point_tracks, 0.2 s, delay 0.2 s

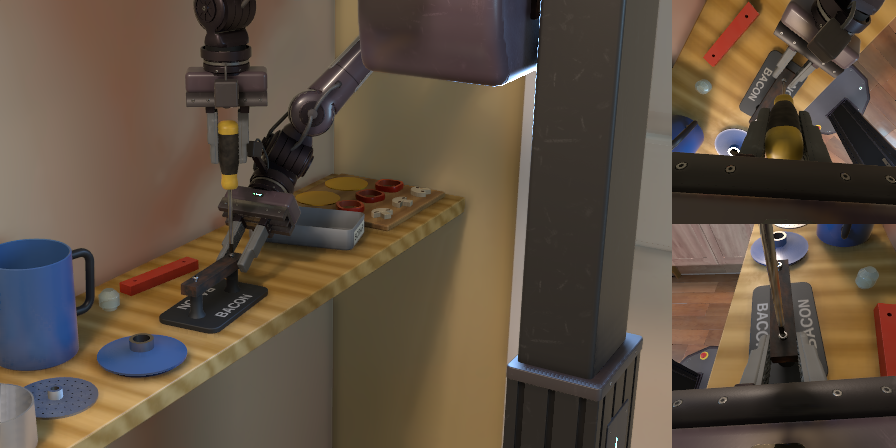R -149 53 1632, -35 77 -52, -91 -15 39, 25. L -151 -99 1569, -1 94 33, 100 -2 6, 28. Base. Camera 1500, 1 -94 -33
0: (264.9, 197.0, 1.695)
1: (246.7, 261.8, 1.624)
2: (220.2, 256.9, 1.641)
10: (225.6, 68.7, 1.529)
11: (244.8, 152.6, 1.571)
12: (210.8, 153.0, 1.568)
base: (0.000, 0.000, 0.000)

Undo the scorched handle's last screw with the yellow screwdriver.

0: (264.6, 197.0, 1.695)
1: (239.1, 260.4, 1.628)
2: (227.2, 258.2, 1.636)
10: (224.1, 68.3, 1.529)
11: (230.9, 153.8, 1.562)
12: (222.3, 150.9, 1.576)
